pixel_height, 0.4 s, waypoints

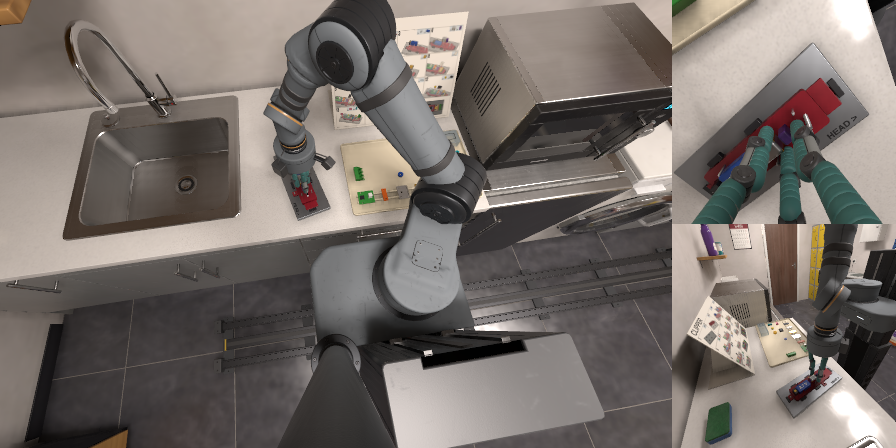R -101 718 411, 0 100 1, 39 1 -92, 23. Base. Camera 766, 0 93 36, 100 0 0

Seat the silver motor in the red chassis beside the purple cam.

R303184046499501499477 B500499500
